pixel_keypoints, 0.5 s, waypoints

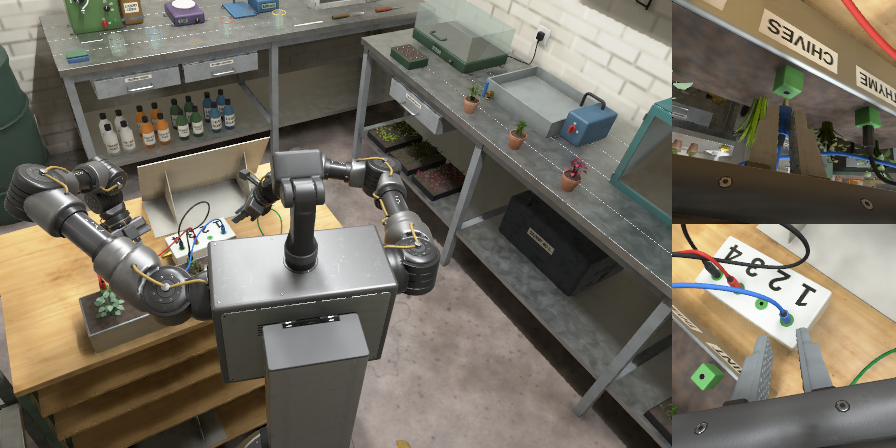R -301 -25 1599, -69 43 59, 19 -67 72, 24. L -526 109 1437, 44 86 26, 65 -50 58, 11. Base. Camera 1257, 7 -72 -69

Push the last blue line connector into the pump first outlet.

R425459500 L287506506314558502307565507 B500500500
